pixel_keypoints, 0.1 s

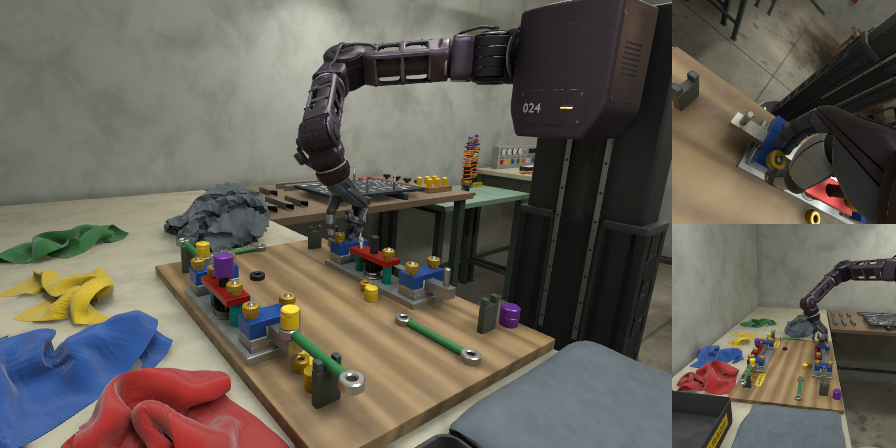R 10 19 842, -21 97 14, 85 11 51, 25, tips 12 20 105, 20 58 106, 5 59 105, -8 34 55, -18 33 50. Base. Camera 319, 3 -97 -25

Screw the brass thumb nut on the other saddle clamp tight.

R516425501493511497514514503t500500500i500500500m500500500r500500499l500500500 B500500500
